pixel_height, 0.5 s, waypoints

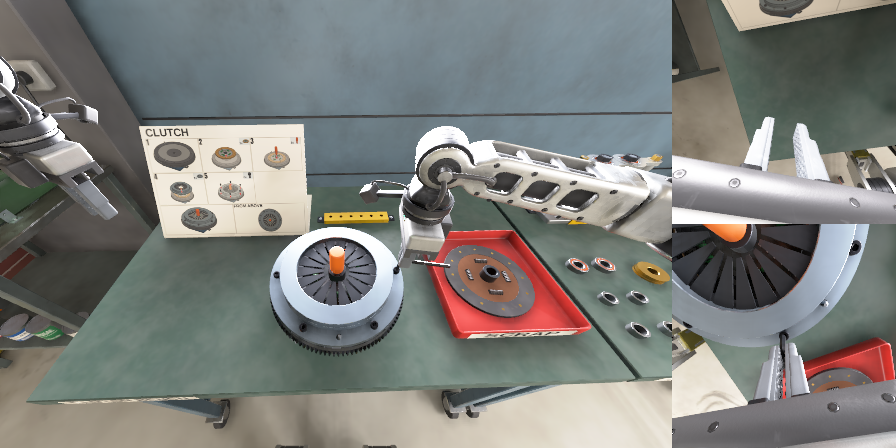R 131 348 254, -1 100 0, 14 0 99, 5. L -418 262 299, 0 100 -1, 94 -1 -35, 24. Base. Head 0 45. Camera 495, 0 71 71, 100 0 0

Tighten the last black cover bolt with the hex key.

R403259142500487500495 L099208233 B500500500
